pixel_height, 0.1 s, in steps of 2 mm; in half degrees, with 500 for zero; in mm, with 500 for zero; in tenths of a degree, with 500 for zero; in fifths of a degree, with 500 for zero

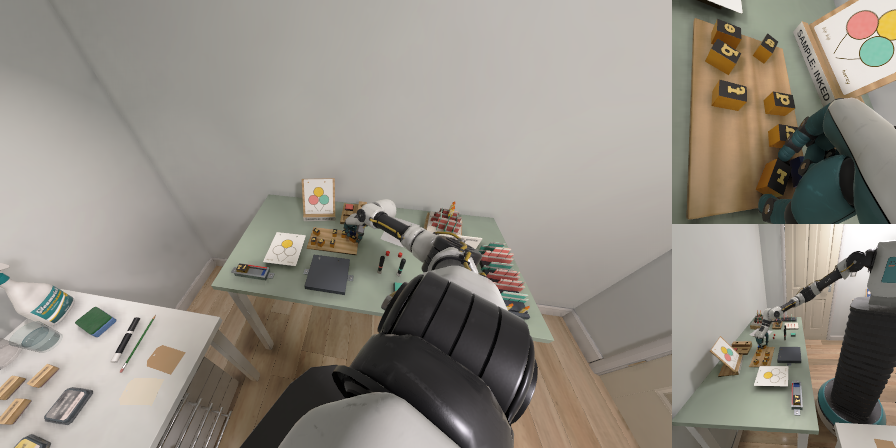R 73 699 639, 0 100 0, -75 0 66, 20, tips 15 22 125, 15 72 126, 6 43 74, -10 40 66, -21 39 60. Base. Head -51 44. Camera 1531, 0 70 72, 100 0 0

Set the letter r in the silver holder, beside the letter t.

R352236416500500500492t500505500i500494500m500500500r500500500l500500500 B500500500 E500500
